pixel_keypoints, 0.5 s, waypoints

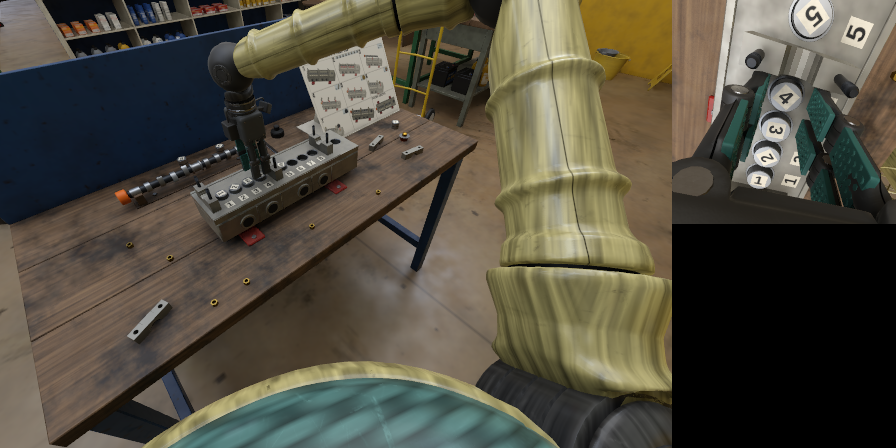R -206 -151 729, 0 68 73, 68 54 -50, 36. Base. Camera 570, 0 -68 -73

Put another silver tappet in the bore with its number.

R402301420408370432420384430 B500500500
